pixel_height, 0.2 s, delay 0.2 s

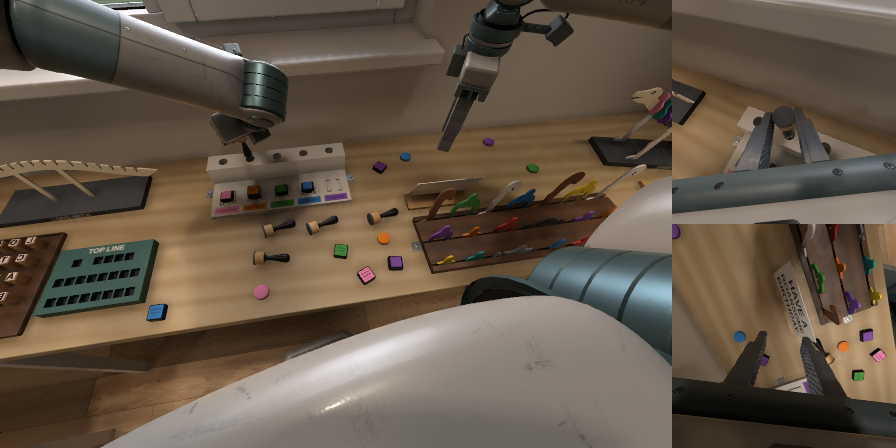R 232 358 438, 1 100 0, -36 0 -93, 50. L -224 398 494, -45 70 55, 78 0 63, 31. Base. Camera 548, 0 85 52, 100 0 0

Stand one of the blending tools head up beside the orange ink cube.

R446134190 L241135141500500500494 B500500500
